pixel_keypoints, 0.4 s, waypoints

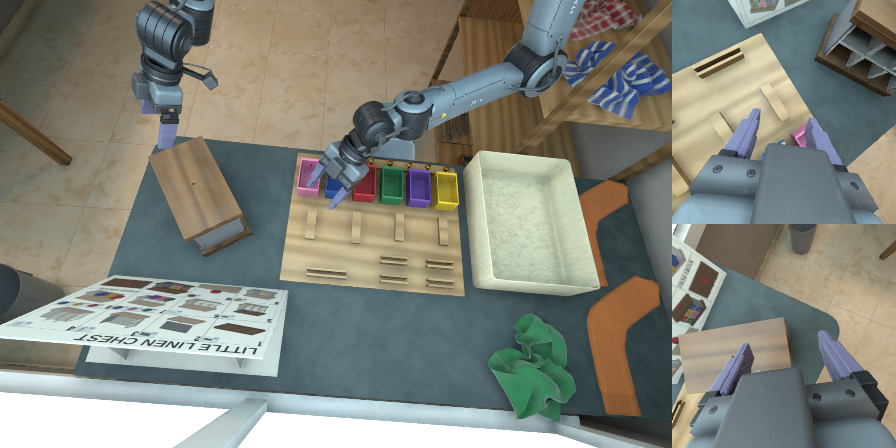R -386 -213 684, -47 55 69, -52 -80 29, 94. L -30 -74 759, -51 59 63, -67 -73 14, 65. Base. Camera 796, 7 -38 -92

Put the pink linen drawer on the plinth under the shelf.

R325279500330380500312324500 L512399500474434500497471500 B490435568
